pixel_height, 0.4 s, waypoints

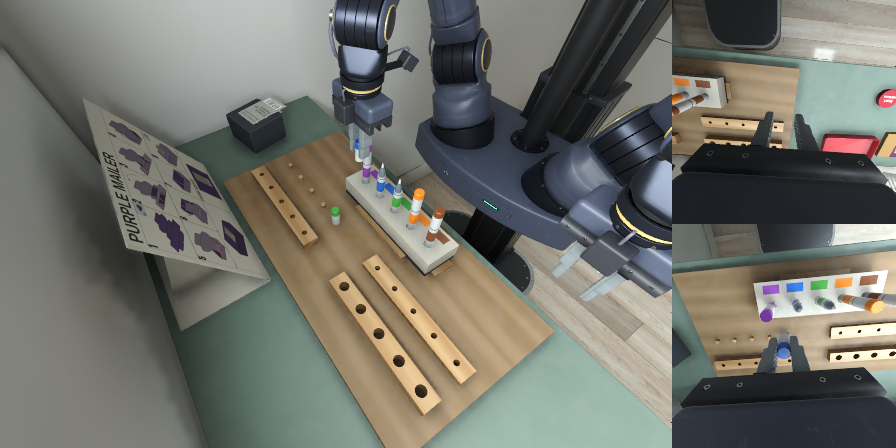R 29 415 487, 0 100 0, 54 0 -84, 17. L 297 393 194, 0 100 0, 54 0 -84, 30. Camera 611, -3 80 60, 100 4 0

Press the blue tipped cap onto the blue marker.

R383147197500500500483 L576279218
